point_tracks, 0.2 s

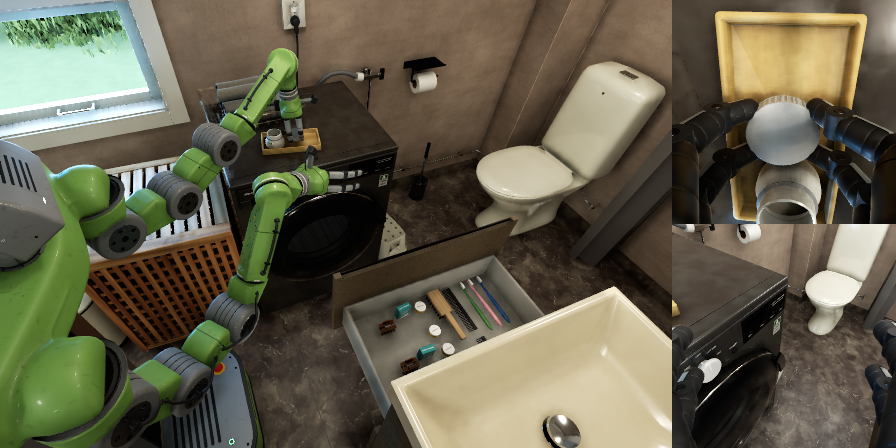R -2 -145 993, 56 -31 77, 82 36 -45, 126, tips 18 -73 147, 18 73 147, -18 73 146, -18 -74 146. L -140 -310 1233, 4 59 80, 17 79 -59, 32, tips 20 23 145, 18 -26 145, -18 -26 145, -18 24 146. Camera 1063, 2 -66 -75
0: (307.6, 179.8, 0.900)
1: (313.3, 162.9, 1.026)
2: (356.7, 178.4, 0.960)
3: (0.018, -0.073, 0.147)
4: (0.018, 0.073, 0.147)
5: (-0.018, 0.073, 0.146)
6: (-0.018, -0.074, 0.146)
10: (289.0, 102.4, 1.136)
11: (295.0, 137.5, 1.217)
12: (293.4, 127.8, 1.248)
13: (0.020, 0.023, 0.145)
14: (0.018, -0.026, 0.145)
15: (-0.018, -0.026, 0.145)
16: (-0.018, 0.024, 0.146)

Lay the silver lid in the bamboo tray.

0: (307.6, 179.9, 0.900)
1: (313.3, 163.0, 1.026)
2: (356.6, 178.5, 0.960)
3: (0.018, -0.074, 0.147)
10: (289.0, 102.3, 1.136)
11: (294.7, 136.0, 1.221)
12: (293.6, 129.0, 1.244)
13: (0.019, -0.009, 0.130)
14: (0.018, 0.020, 0.119)
15: (-0.018, 0.021, 0.120)
16: (-0.018, -0.022, 0.119)
